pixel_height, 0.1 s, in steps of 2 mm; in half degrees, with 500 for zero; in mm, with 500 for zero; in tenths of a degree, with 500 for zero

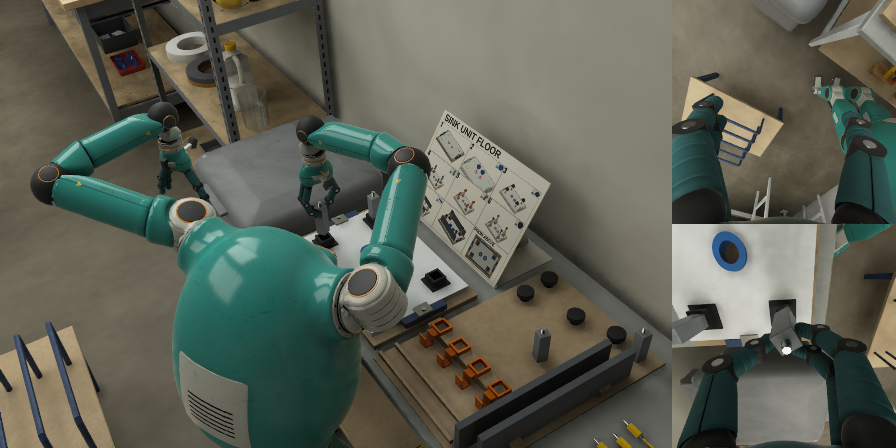R -147 1139 1442, -1 100 -1, -88 -1 -48, 16, tips 0 -17 145, 12 19 147, -12 13 146. L -495 1082 1467, 0 100 0, 84 0 -55, 126, tips 0 75 145, 12 -74 147, -12 -74 147. Base. Camera 2158, -6 64 77, 100 9 0

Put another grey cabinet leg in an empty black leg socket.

R319208507501500500485t500514495i500482494m500495498 L185193538 B500500500
